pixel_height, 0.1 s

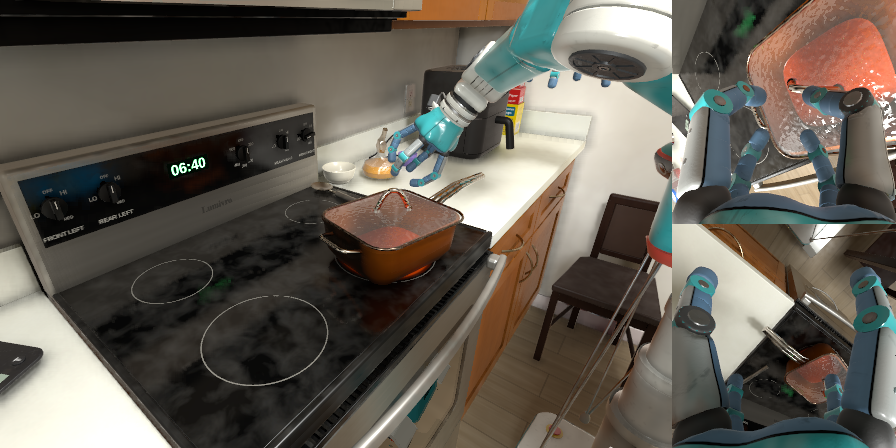R 474 102 845, 0 100 0, -72 0 -70, 126, tips 0 -73 123, 72 0 123, 0 72 123, -72 0 123. L 122 236 689, -56 80 24, 58 17 79, 46, tips 0 30 123, 29 0 123, 0 -29 123, -31 0 123. Camera 442, -1 45 89, 100 2 0

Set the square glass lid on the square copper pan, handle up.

R565078339500500500500 L410153237500500500501t500501500i501500500m500499500r501500500
